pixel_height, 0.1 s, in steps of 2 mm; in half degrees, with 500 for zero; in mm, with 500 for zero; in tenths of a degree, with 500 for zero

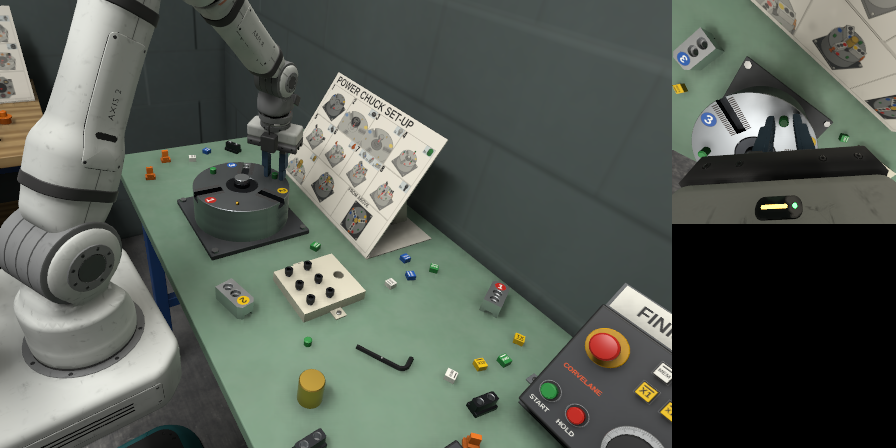R -79 507 896, 2 100 8, 96 0 -27, 25. Base. Camera 1474, 7 58 81, 99 -12 0

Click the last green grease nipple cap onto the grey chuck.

R275165494499503500504 B500500500
